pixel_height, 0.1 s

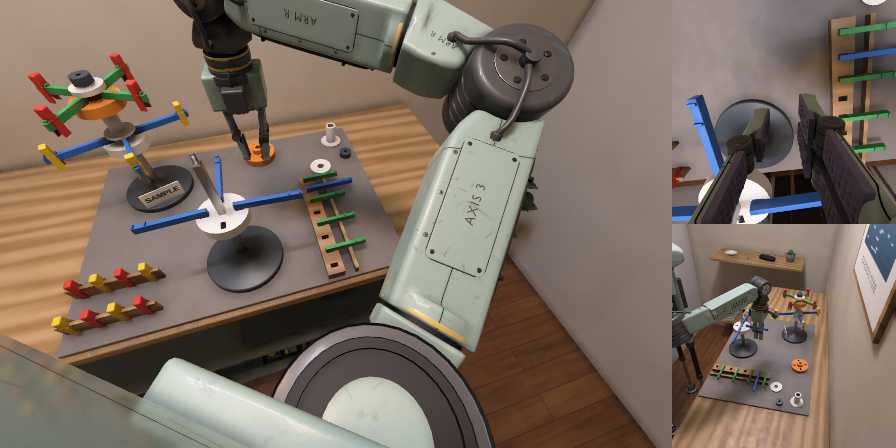R -153 337 424, 0 100 0, 99 0 15, 24. Base. Camera 538, 0 81 59, 100 0 0

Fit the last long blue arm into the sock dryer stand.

R275152178500549500500 B500500500
